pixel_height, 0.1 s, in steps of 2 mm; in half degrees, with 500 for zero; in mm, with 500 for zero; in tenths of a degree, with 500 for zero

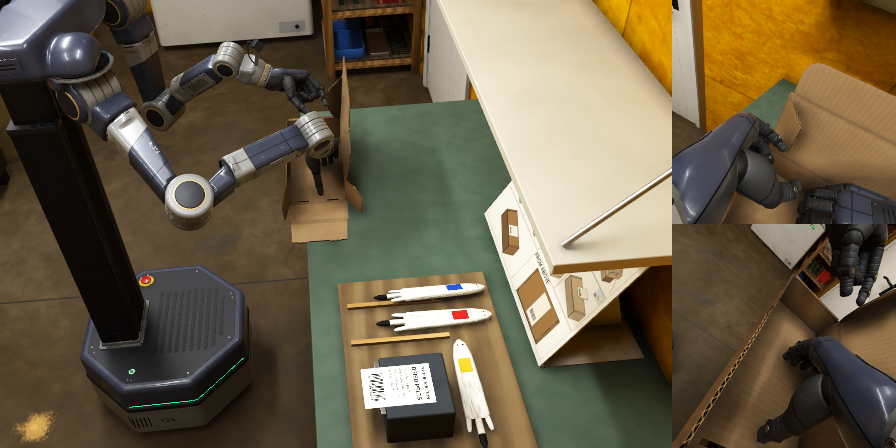R -90 1014 1306, 8 100 2, -3 -2 100, 92, tips 15 -7 124, 21 100 125, 4 100 125, -12 101 121, -28 99 105. L -95 899 1434, 56 57 -60, -73 0 -68, 26, tips 15 -19 124, 14 -76 126, 6 -43 74, -10 -40 66, -21 -39 60. Base. Camera 1870, -3 67 74, 100 5 0

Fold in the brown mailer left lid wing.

R319181419499500502485t504511502i500499500m499503501r500500500l500501500 L310101485500500500501t500500500i500500500m500500500r500500499l500500500 B500500500
